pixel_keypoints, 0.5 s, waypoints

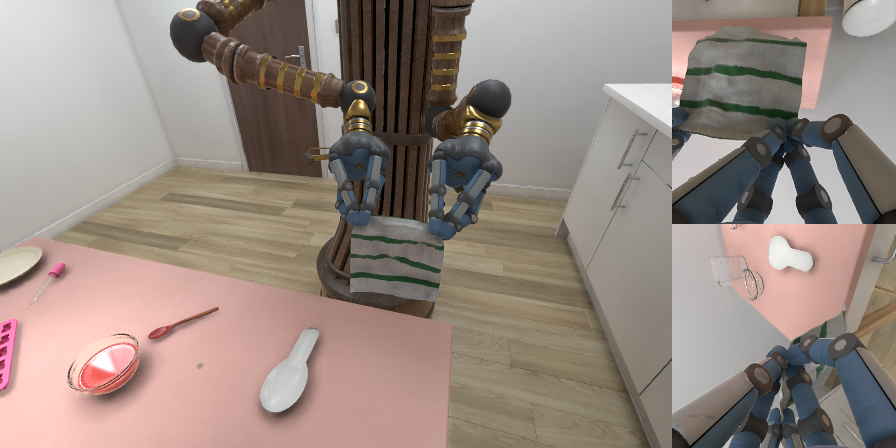R 44 -13 607, -1 93 -37, 84 21 49, 0, tips 0 -7 182, 16 1 173, 3 10 184, -11 0 184. L 185 5 562, -41 88 -25, 79 48 38, 6, tips 0 15 179, 10 2 184, -2 -10 184, -7 3 183. Camera 1309, -7 -82 -56

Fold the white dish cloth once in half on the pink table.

R521408500518487500526491500t500520489i496499498m497473485r527500484 L624418500607507498600498502t500488493i472498485m502529483r527497484
